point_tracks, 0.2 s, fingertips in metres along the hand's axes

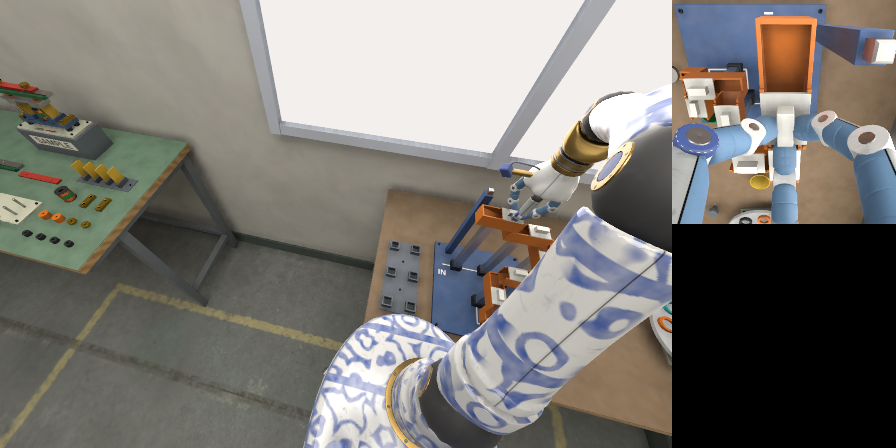R 427 -25 626, -3 56 83, 69 -59 42, 10, tips 0 -12 144, 11 8 145, -11 7 145. Base. Camera 816, 0 -57 -82
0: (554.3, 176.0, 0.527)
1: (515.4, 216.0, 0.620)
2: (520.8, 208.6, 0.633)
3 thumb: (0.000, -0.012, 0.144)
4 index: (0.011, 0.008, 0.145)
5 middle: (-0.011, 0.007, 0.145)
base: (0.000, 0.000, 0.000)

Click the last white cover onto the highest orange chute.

0: (550.6, 178.1, 0.534)
1: (513.8, 216.4, 0.629)
2: (517.2, 211.5, 0.637)
3 thumb: (0.000, -0.007, 0.143)
4 index: (0.005, 0.002, 0.142)
5 middle: (-0.004, 0.003, 0.142)
